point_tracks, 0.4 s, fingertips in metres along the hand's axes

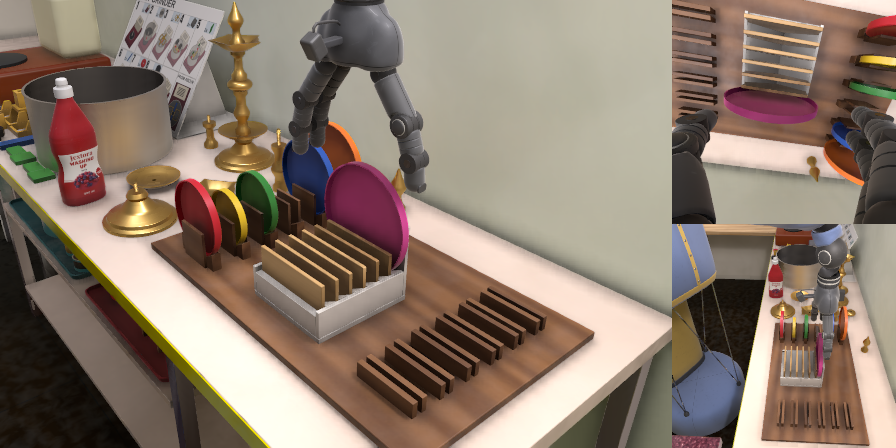R 26 -85 765, 1 88 48, -71 -33 62, 151, tips 0 -88 177, 15 86 178, -15 86 178. Camera 471, 0 -88 -47
0: (357.8, 52.3, 0.707)
1: (412.7, 172.8, 0.713)
2: (307.9, 134.9, 0.818)
3 thumb: (0.000, -0.088, 0.177)
4 index: (0.015, 0.086, 0.178)
5 middle: (-0.015, 0.086, 0.178)

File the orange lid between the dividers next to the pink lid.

0: (342.2, 22.8, 0.783)
1: (388.8, 131.7, 0.790)
2: (299.0, 102.7, 0.891)
3 thumb: (0.000, -0.083, 0.178)
4 index: (0.015, 0.083, 0.179)
5 middle: (-0.015, 0.082, 0.179)
